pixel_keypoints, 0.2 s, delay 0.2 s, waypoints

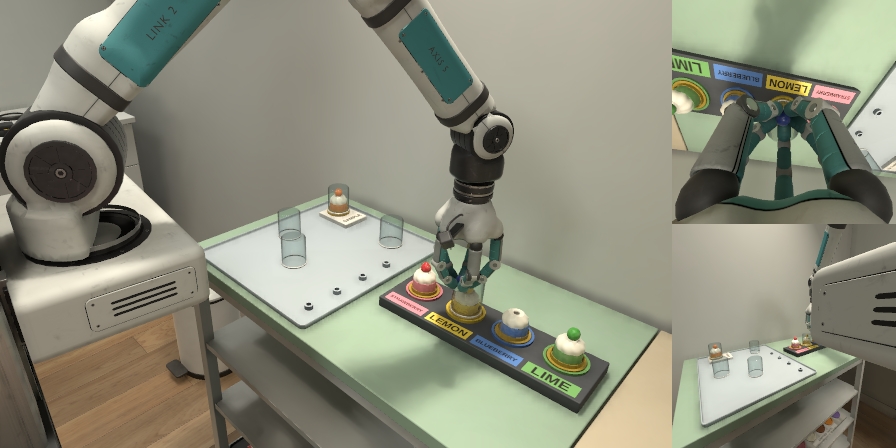R 208 91 843, -1 89 45, -6 -45 89, 15, tips 0 -16 146, 14 -5 146, 9 12 146, -9 13 146, -16 -5 146. Base. Camera 581, 0 -89 -45

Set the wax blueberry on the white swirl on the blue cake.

R665486485656589492651579478t500504498i494502497m496495497r504495497l505502497 B500500500
